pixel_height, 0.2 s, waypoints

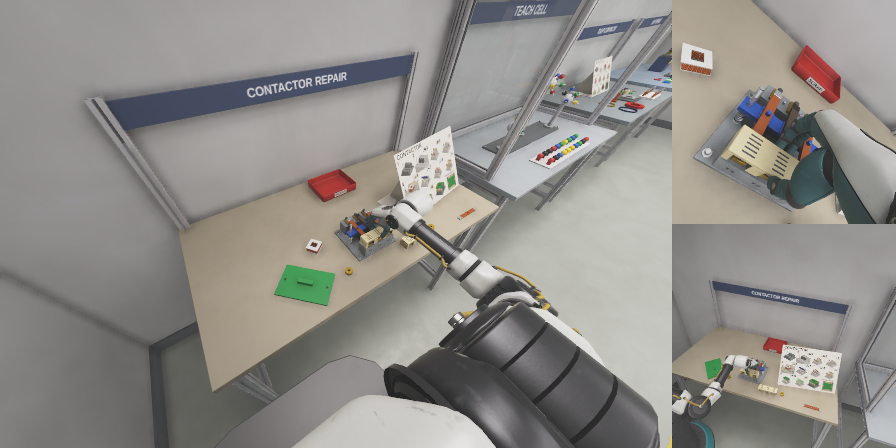R 153 613 554, 0 100 0, -55 0 84, 33, tips 15 24 124, 23 72 125, 6 72 125, -9 40 59, -21 40 53. Base. Head -32 46. Camera 709, 0 72 69, 100 0 0

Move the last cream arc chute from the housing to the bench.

R377228107500500500486t501508498i500495499m500496499r500501498l500501499 B500500500
